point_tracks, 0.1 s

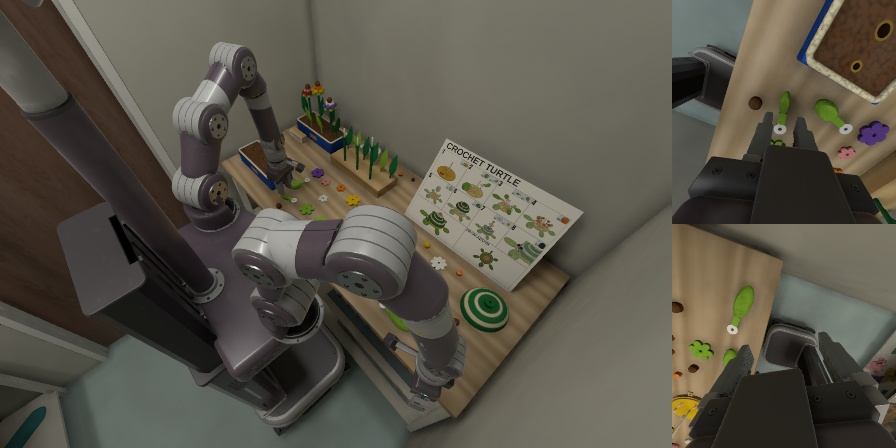R 191 351 673, 5 61 79, -38 74 -55, 94. L -195 -135 1145, 5 61 79, 55 -68 49, 32. Base. Camera 876, -4 -61 -79
0: (430.7, 366.6, 0.579)
1: (425.3, 354.2, 0.705)
2: (414.1, 406.6, 0.642)
10: (277.7, 163.6, 1.050)
11: (288.2, 183.5, 1.158)
12: (279.7, 191.9, 1.133)
base: (0.000, 0.000, 0.000)

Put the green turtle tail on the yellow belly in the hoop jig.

0: (430.7, 366.6, 0.579)
1: (425.2, 354.2, 0.705)
2: (414.1, 406.6, 0.642)
10: (277.2, 164.6, 1.056)
11: (287.6, 184.2, 1.164)
12: (279.2, 192.6, 1.138)
